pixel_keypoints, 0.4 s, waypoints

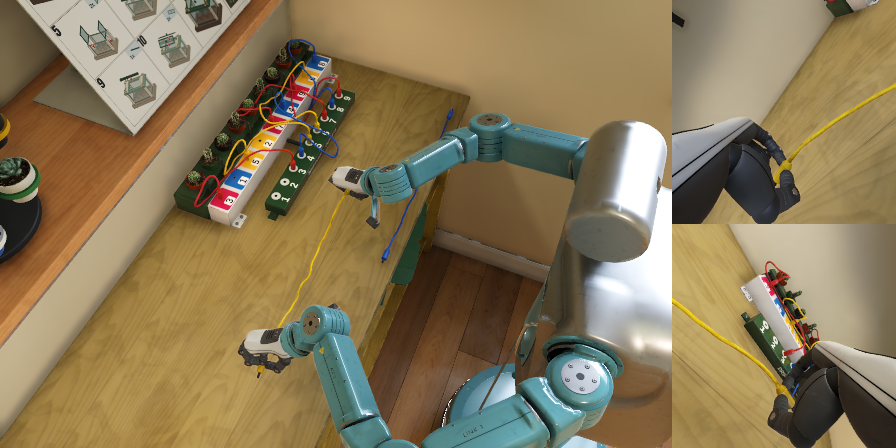R 30 -79 1481, 4 23 97, -86 -49 15, 2, tips 18 35 106, 18 57 108, 7 46 62. L -147 285 1206, -16 74 65, 96 27 -7, 1, tips 18 -35 105, 19 -58 107, 6 -45 62. Base. Camera 2035, 0 -58 -81

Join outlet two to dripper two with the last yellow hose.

R534385474524425471520419470t501507497i501491495m500500500 L442618493442646519435645516t501493497i501508495m500501501 B500500500
